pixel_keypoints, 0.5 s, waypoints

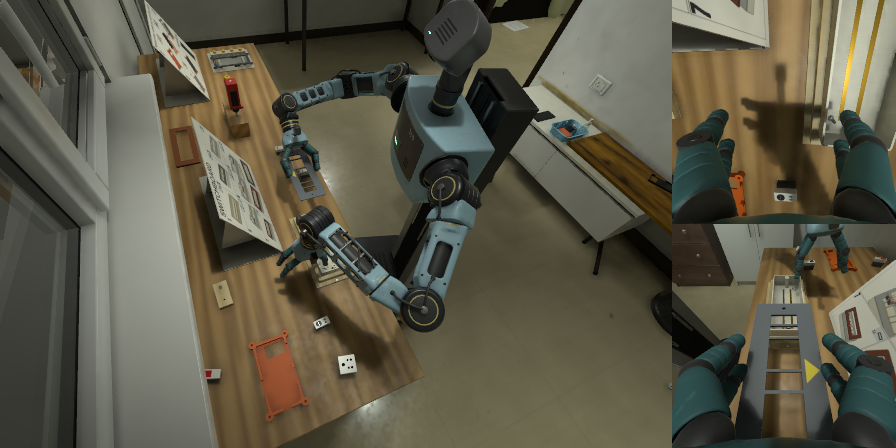R -112 -182 1083, 27 96 5, -92 27 -29, 80, tips 19 -48 131, 19 48 131, -19 50 131, -19 -50 131. L -98 115 949, -23 53 82, 90 -19 38, 112, tips 19 66 131, 19 -66 131, -19 -66 131, -19 66 131. Base. Camera 933, 9 -57 -81

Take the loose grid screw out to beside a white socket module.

R456367500481412501451423499t500500500i500500500m500456494r500544494 L472538539486558534445574536t500500500i500500500m500500500r500499500 B500500500
